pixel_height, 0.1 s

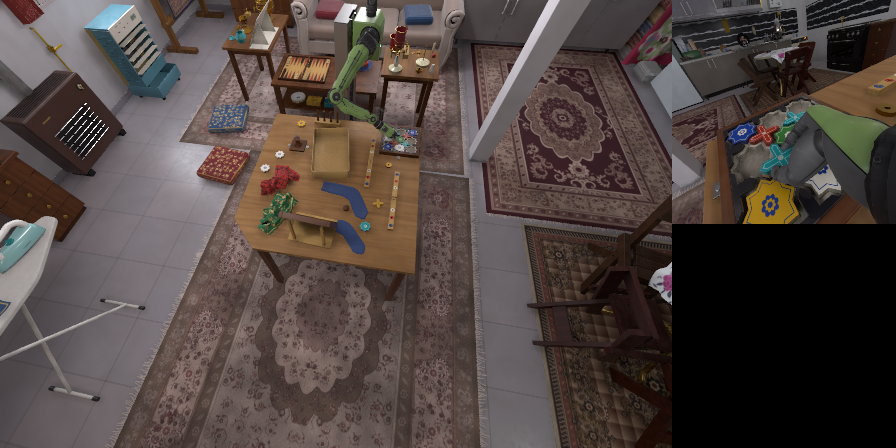R 381 1440 1542, 57 73 38, 55 0 -83, 14, tips 16 26 124, 15 66 125, 6 44 63, -10 43 56. Base. Camera 1482, -2 87 49, 100 3 0

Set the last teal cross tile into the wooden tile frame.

R394133042500500500486t500502500i500498500m500500500r499500500 B500500500
